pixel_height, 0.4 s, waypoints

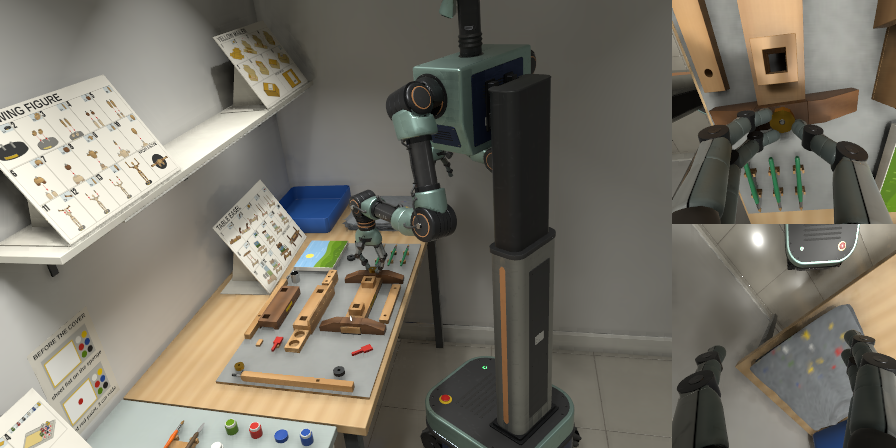R 285 830 2051, 0 100 0, -78 0 -63, 126, tips 0 -75 146, 12 74 147, -12 74 147. L -15 927 1607, 0 100 0, -90 0 44, 16, tips 0 17 145, 12 -20 147, -12 -11 145. Base. Camera 992, -6 42 90, 99 15 0

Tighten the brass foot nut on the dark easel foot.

R437179162500500500500 L372266064500500500512t500507500i500494500m500489501 B500500500
